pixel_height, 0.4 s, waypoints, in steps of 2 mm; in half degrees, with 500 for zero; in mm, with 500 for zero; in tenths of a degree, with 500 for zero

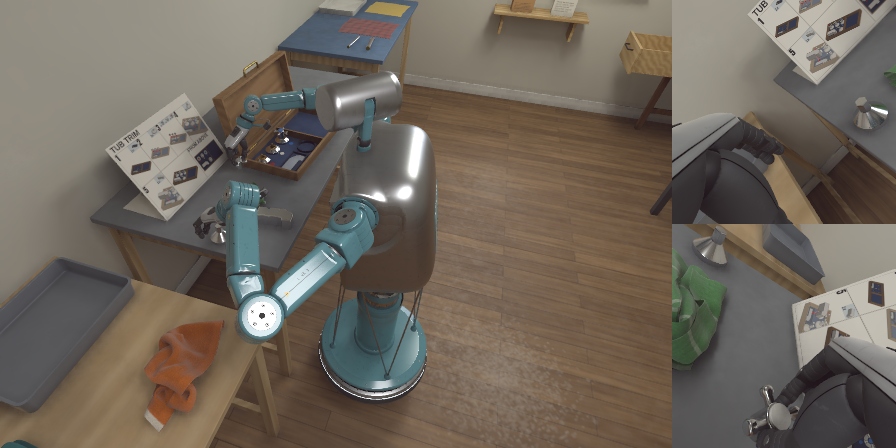R -366 927 1307, 0 100 1, -75 0 -66, 11, tips 15 27 124, 16 63 126, 7 43 67. L -299 802 770, 0 100 0, 92 0 -40, 96, tips 15 12 123, 21 -106 124, 4 -106 125. Base. Camera 1824, 1 69 72, 100 -1 0

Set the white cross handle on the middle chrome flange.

R254144457499490500489t502515496i502485495m500500497 L221238511 B500500500
